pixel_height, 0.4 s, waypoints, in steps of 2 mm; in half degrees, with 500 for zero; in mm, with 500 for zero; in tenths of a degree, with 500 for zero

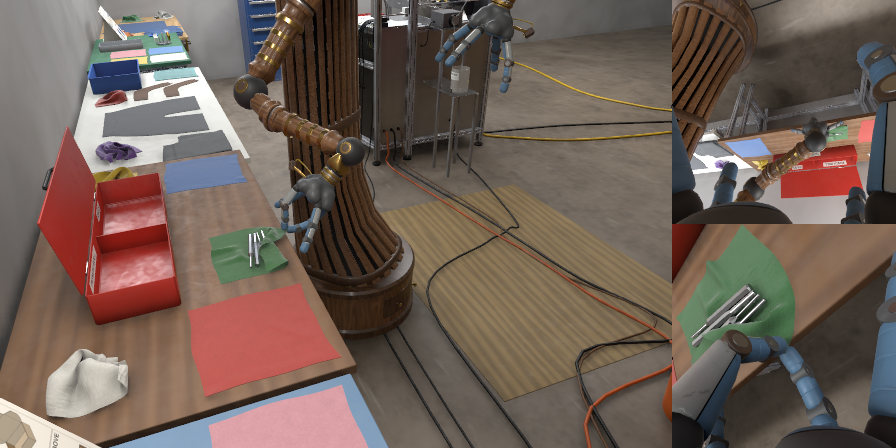R -163 736 1238, -66 71 -24, 67 71 24, 0, tips 0 -9 176, 136 0 166, 0 7 175, -138 0 164. L 373 358 1444, -34 94 -1, 69 25 -68, 195, tips 0 110 179, 146 0 157, 0 -110 179, -146 0 157. Base. Camera 1599, -2 51 86, 100 3 0

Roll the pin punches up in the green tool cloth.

R288226432t500509495i489500508m500488492r512500508 L470070620t500500500i500500501r500500501 B500500500
